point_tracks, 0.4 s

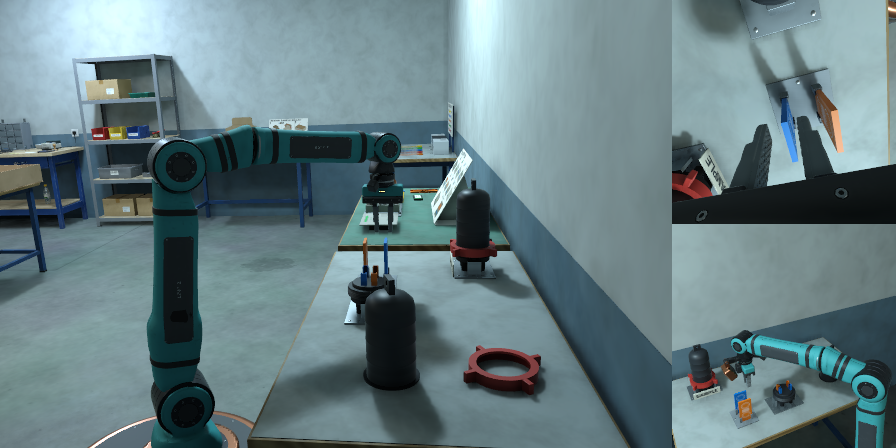R 134 10 1573, 4 97 23, -99 0 16, 26. Camera 569, -4 -97 -24
0: (381.7, 184.3, 1.545)
1: (390.8, 226.4, 1.569)
2: (374.4, 226.4, 1.576)

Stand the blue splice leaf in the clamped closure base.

0: (383.0, 186.9, 1.591)
1: (391.8, 227.6, 1.616)
2: (375.9, 227.7, 1.622)
